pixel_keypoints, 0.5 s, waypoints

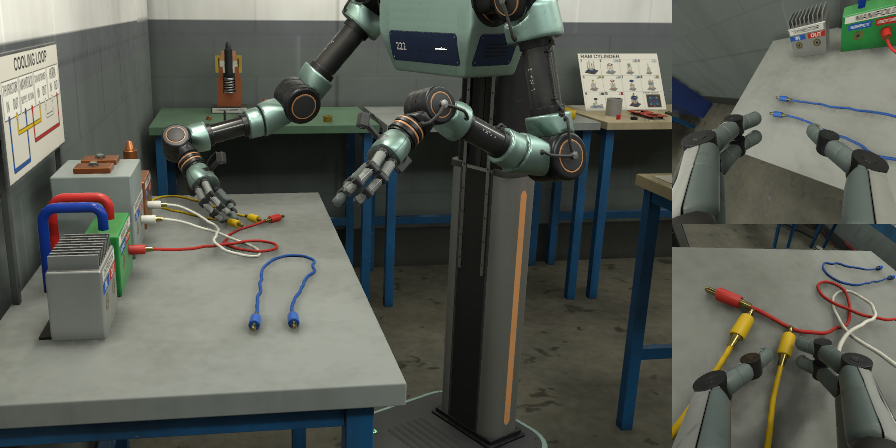R -246 -20 1761, 58 73 -36, -42 -11 -90, 24, tips 0 -21 144, 12 20 146, -12 20 146. L 20 -47 1297, -63 69 -36, -39 12 91, 49, tips 0 34 145, 12 -33 146, -12 -32 146. Base. Camera 487, 1 -96 -27

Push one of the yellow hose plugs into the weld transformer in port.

R365436502398494504387490500t500498503i500499501m500499501 L553387500504460498519452502t500500500i500500500m500500500 B500500500
